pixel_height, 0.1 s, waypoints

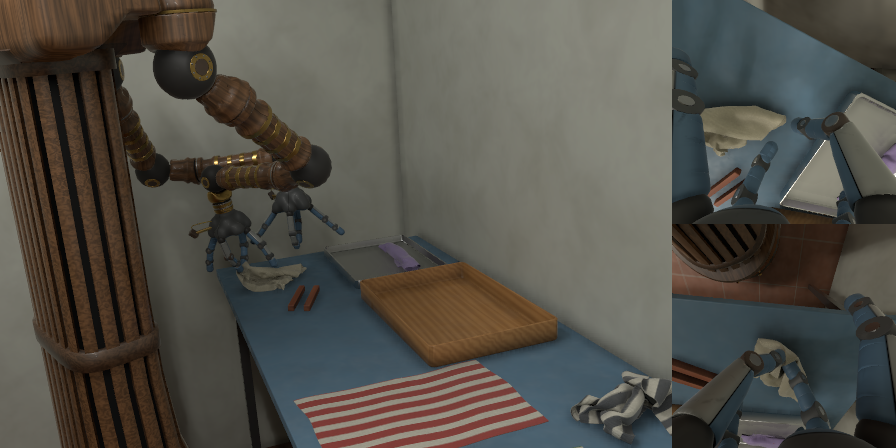R -346 651 2007, 16 99 4, 37 -10 92, 0, tips 0 -9 180, 115 0 177, 0 10 180, -115 0 177. L -176 628 2146, 5 100 1, 9 -1 100, 34, tips 0 27 179, 144 0 159, 0 -27 179, -146 0 158. Base. Camera 725, -2 26 97, 100 8 0

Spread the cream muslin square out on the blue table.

R240265071501505499500t500516491i500500500m500479487r499500500 L298250072501507498499t500500500i503500497m500500500r501500500 B500500500
